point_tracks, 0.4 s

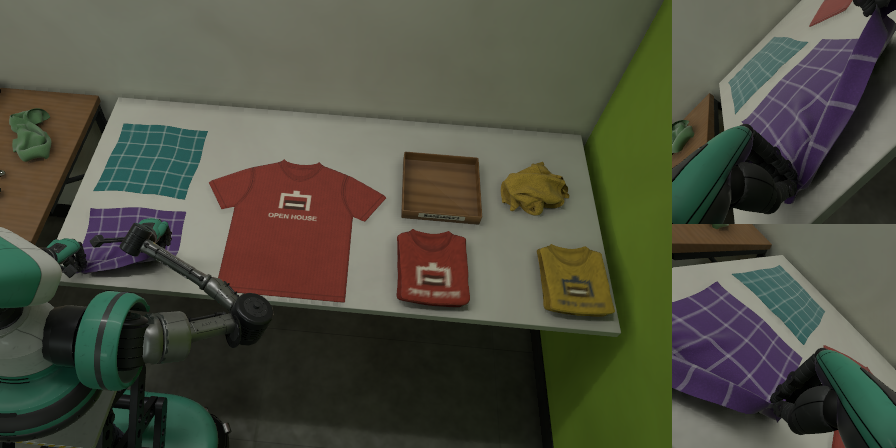R -503 63 1612, -2 57 82, -8 -82 57, 0, tips 14 44 124, 22 51 126, 3 50 125, -12 47 122, -28 49 109. L -723 118 1658, -1 53 85, -26 82 -51, 0, tips 15 -38 125, 22 -51 126, 4 -48 126, -13 -47 122, -28 -49 109. Base. Camera 2262, 2 -57 -82
0: (141.1, 221.1, 1.513)
1: (151.6, 249.1, 1.606)
2: (152.3, 243.0, 1.617)
3: (0.014, 0.044, 0.124)
4: (0.022, 0.051, 0.126)
5: (0.003, 0.050, 0.125)
6: (-0.012, 0.047, 0.122)
7: (-0.028, 0.049, 0.109)
10: (63.0, 243.4, 1.556)
11: (77.5, 267.8, 1.653)
12: (81.0, 261.7, 1.663)
13: (0.015, -0.038, 0.125)
14: (0.022, -0.051, 0.126)
15: (0.004, -0.048, 0.126)
16: (-0.013, -0.047, 0.122)
17: (-0.028, -0.049, 0.109)
base: (0.000, 0.000, 0.000)

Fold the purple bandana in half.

0: (141.1, 220.9, 1.514)
1: (151.6, 249.0, 1.606)
2: (152.3, 242.8, 1.618)
3: (0.021, 0.080, 0.101)
4: (0.018, 0.027, 0.113)
5: (0.005, 0.038, 0.119)
10: (62.5, 242.4, 1.555)
11: (76.8, 267.2, 1.650)
12: (80.3, 261.2, 1.661)
13: (0.021, -0.079, 0.101)
14: (0.018, -0.027, 0.113)
15: (0.005, -0.035, 0.118)
